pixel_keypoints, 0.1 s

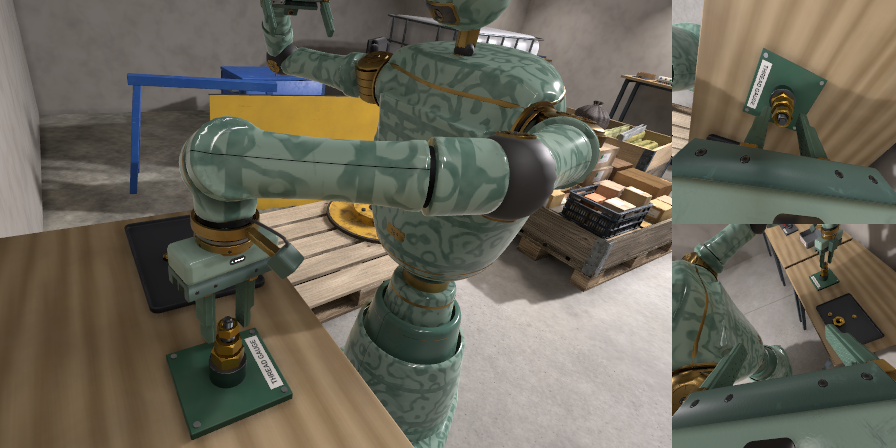R -69 -397 843, 23 93 -29, -93 12 -36, 110. L -134 120 507, -13 86 49, -73 25 -64, 36. Camera 476, 13 -86 -50

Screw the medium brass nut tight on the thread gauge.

R454144500 L390522502378668490403625512
